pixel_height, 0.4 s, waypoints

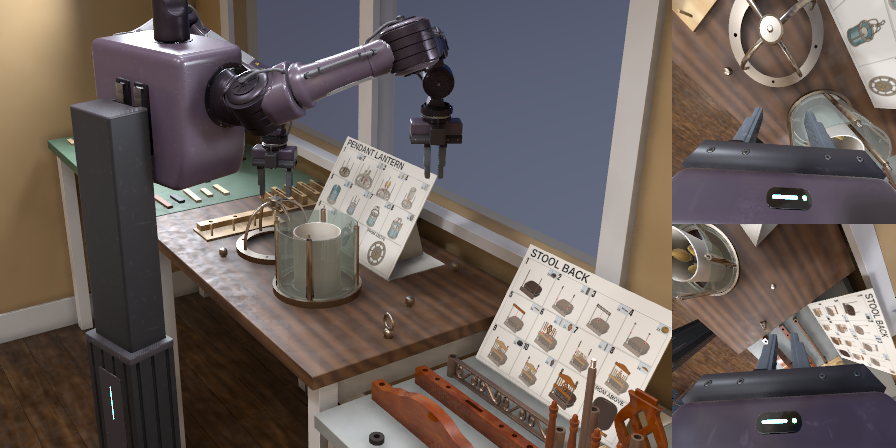R 219 622 1814, 0 100 0, 100 0 1, 18. L -158 776 2110, 0 100 0, 98 0 -18, 60. Base. Camera 990, 0 38 92, 100 0 0

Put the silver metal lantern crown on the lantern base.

R433171367500500500500 L274185188500504500500 B500500500
